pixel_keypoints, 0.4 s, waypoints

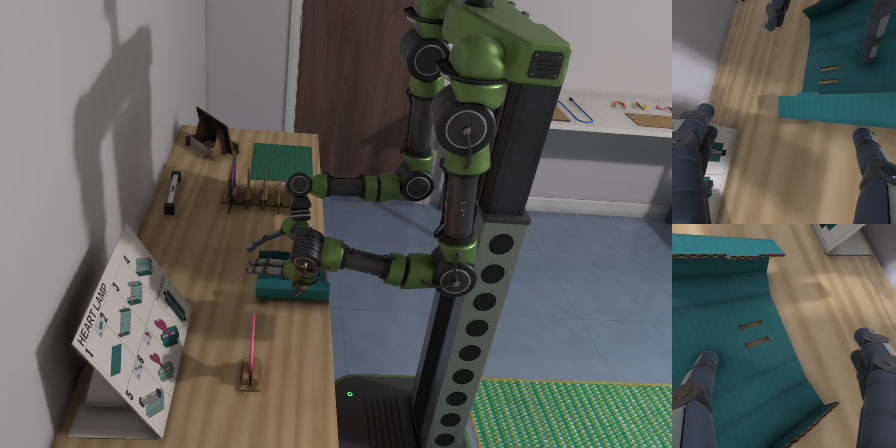R -183 111 1778, -58 81 -7, -81 -59 -5, 126, tips 0 -75 146, 12 74 147, -12 74 147. L -162 147 1625, -66 24 71, 71 51 48, 126, tips 0 77 144, 12 -74 147, -12 -74 147. Base. Camera 1098, 10 -85 -53

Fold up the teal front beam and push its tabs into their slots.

R462512503457584504417538502t500488493i500500500m500500500 L466571489458586497417556488t500499501i500500500m500499500 B500500500
